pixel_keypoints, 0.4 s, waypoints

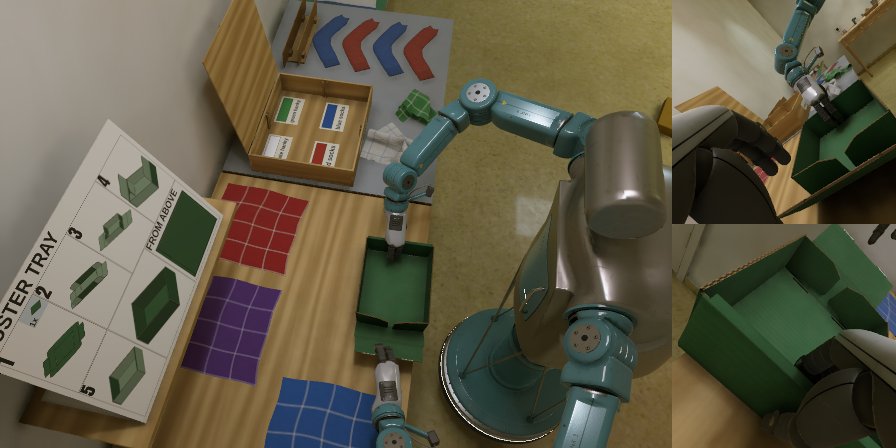R 165 64 1407, 1 45 89, -15 88 -45, 4, tips 17 44 123, 22 63 124, 5 63 123. L 110 328 1127, -3 5 100, 8 100 -5, 70, tips 15 -4 124, 21 -89 125, 4 -89 125. Base. Camera 1256, 0 -52 -85

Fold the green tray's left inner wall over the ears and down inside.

R561505503558530502557537505t501520491i499487495m500495498 L550755513546760513551702510t501500500i500500500m500500500
